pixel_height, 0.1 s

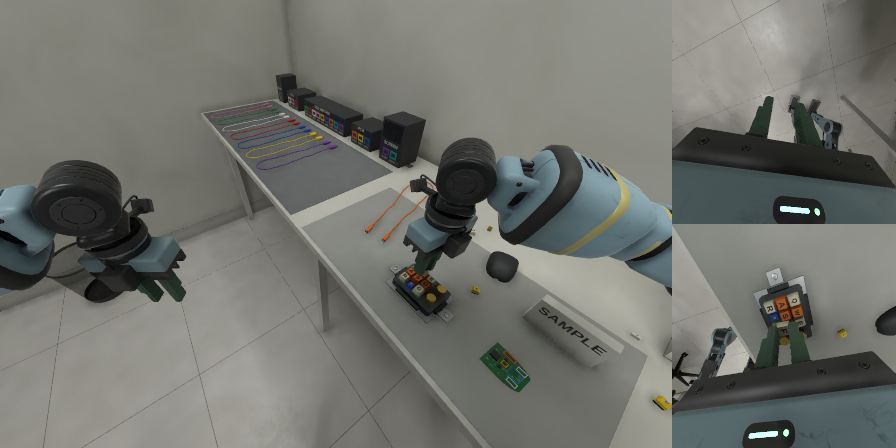R 172 375 283, -1 100 0, 86 1 51, 16. L -298 378 225, 0 100 -1, 100 0 0, 30. Base. Head 0 43. Camera 458, 0 68 73, 100 0 0

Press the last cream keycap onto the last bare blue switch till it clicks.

R414265083500489500498 L166293080 B500500500 E500500
